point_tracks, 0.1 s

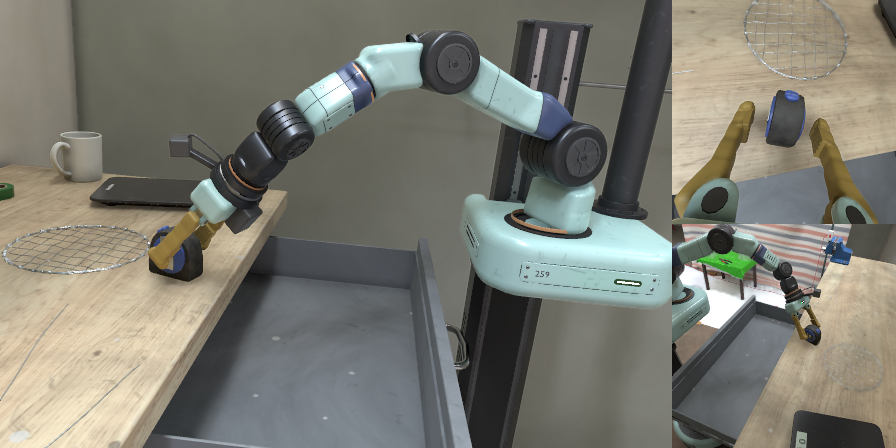R -203 28 767, -65 60 46, 40 -25 88, 70. Camera 473, 8 -95 -30
0: (233.3, 186.8, 0.712)
1: (159.4, 254.1, 0.727)
2: (202.5, 235.0, 0.807)

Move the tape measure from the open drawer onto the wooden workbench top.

0: (246.0, 167.3, 0.696)
1: (170.8, 237.0, 0.712)
2: (213.6, 219.0, 0.792)
